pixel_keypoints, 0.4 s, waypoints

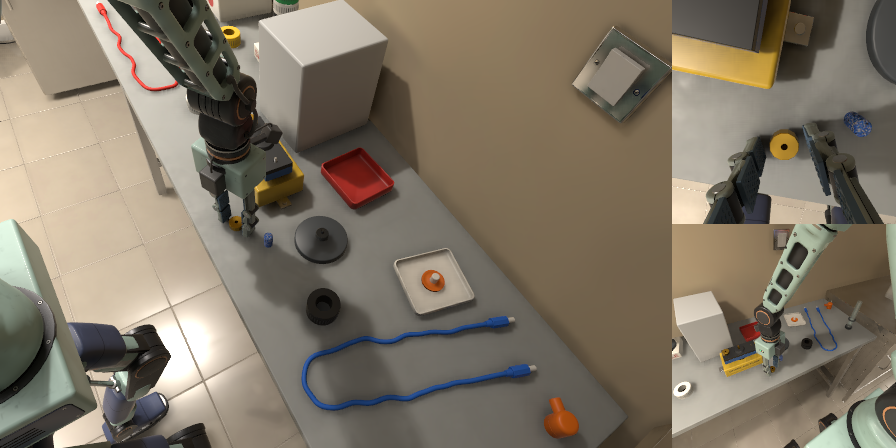R -181 -10 767, -13 56 82, 85 49 -20, 42. Base. Camera 675, 14 -55 -82

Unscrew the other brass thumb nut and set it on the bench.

R393386420390442439408479423 B500500500
